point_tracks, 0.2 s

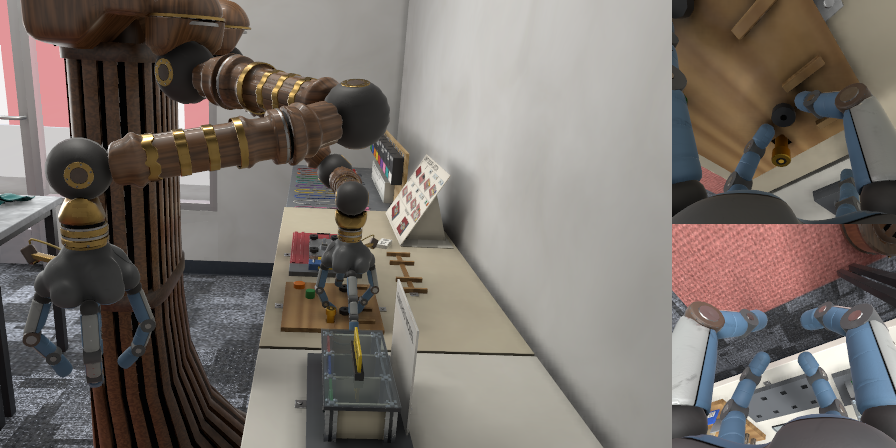R -350 198 821, -5 96 29, 93 -6 37, 60, tips 0 -40 179, 40 0 179, 0 40 179, -40 0 179. L 24 209 1425, -5 96 29, 99 1 14, 43, tips 0 31 179, 136 0 166, 0 -31 179, -136 0 165. Base. Camera 644, 5 -96 -29
0: (88.1, 283.0, 0.786)
1: (63.9, 363.7, 0.806)
2: (123.5, 355.4, 0.835)
3: (0.000, -0.040, 0.179)
4: (0.040, 0.000, 0.179)
5: (0.000, 0.040, 0.179)
6: (-0.040, 0.000, 0.179)
10: (347.1, 261.1, 1.391)
11: (356.6, 305.6, 1.430)
12: (332.1, 305.8, 1.421)
13: (0.000, 0.031, 0.179)
14: (0.136, 0.000, 0.166)
15: (0.000, -0.031, 0.179)
16: (-0.136, 0.000, 0.165)
base: (0.000, 0.000, 0.000)

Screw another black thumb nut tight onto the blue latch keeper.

0: (88.1, 283.0, 0.786)
1: (63.9, 363.6, 0.806)
2: (123.5, 355.3, 0.835)
3: (0.000, -0.039, 0.179)
10: (347.1, 259.9, 1.390)
11: (356.9, 304.5, 1.428)
12: (331.9, 304.6, 1.420)
14: (0.145, 0.000, 0.158)
15: (0.000, -0.032, 0.179)
16: (-0.145, 0.000, 0.158)
